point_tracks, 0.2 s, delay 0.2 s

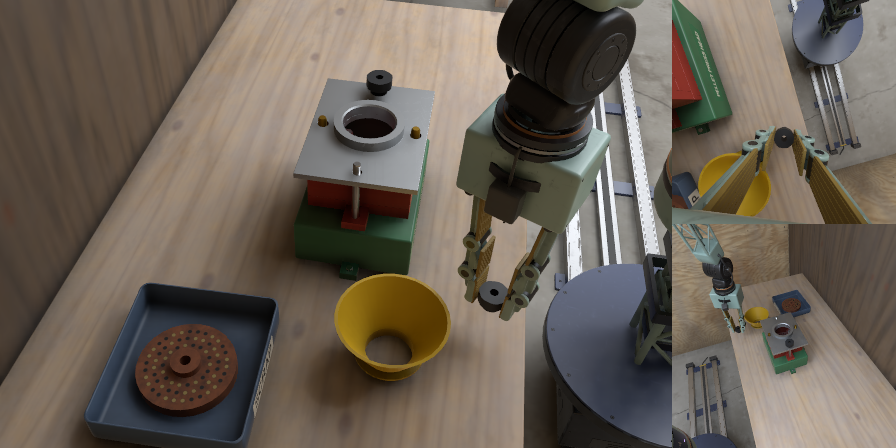R 191 79 837, -1 70 71, 81 43 -40, 34. Camera 1555, 1 -70 -72
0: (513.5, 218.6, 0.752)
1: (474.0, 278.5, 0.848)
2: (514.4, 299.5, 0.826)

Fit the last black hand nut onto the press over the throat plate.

0: (501.0, 162.3, 0.715)
1: (465.3, 241.3, 0.801)
2: (499.4, 242.0, 0.801)
